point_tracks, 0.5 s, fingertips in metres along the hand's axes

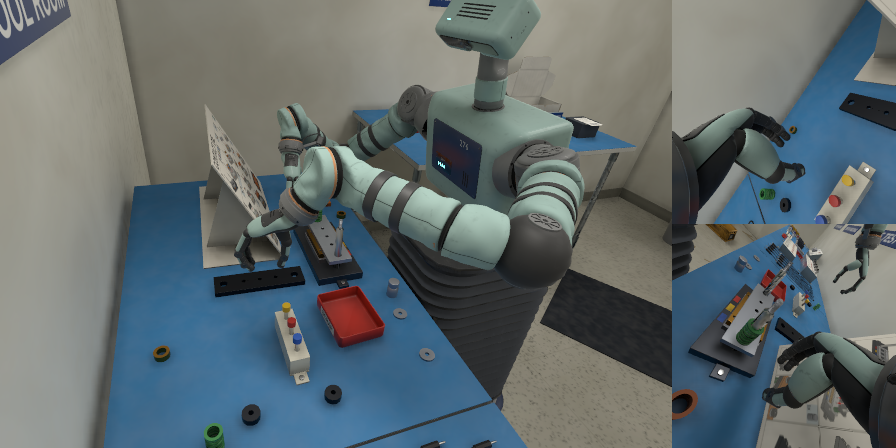R -114 -72 1074, -8 84 53, 2 53 -85, 38, tips 13 14 104, 18 65 106, 3 64 106. L -119 64 689, -7 84 54, 99 1 11, 36, tips 12 -15 105, 17 -64 105, 3 -64 105. Base. Camera 619, 7 -84 -53
0: (293.3, 153.9, 1.011)
1: (292.9, 191.0, 1.099)
2: (291.3, 201.4, 1.050)
3 thumb: (0.013, 0.014, 0.104)
4 index: (0.018, 0.065, 0.106)
5 middle: (0.003, 0.064, 0.106)
10: (263.4, 199.6, 0.624)
11: (281.9, 260.8, 0.692)
12: (248.3, 260.8, 0.685)
13 thumb: (0.012, -0.015, 0.105)
14 index: (0.017, -0.064, 0.105)
15 middle: (0.003, -0.064, 0.105)
base: (0.000, 0.000, 0.000)

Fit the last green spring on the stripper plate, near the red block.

0: (293.3, 153.9, 1.011)
1: (292.9, 191.0, 1.099)
2: (291.3, 201.4, 1.049)
3 thumb: (0.013, 0.014, 0.105)
4 index: (0.018, 0.065, 0.105)
5 middle: (0.003, 0.065, 0.105)
10: (220.1, 277.2, 0.515)
11: (246.5, 335.8, 0.591)
12: (206.8, 347.4, 0.568)
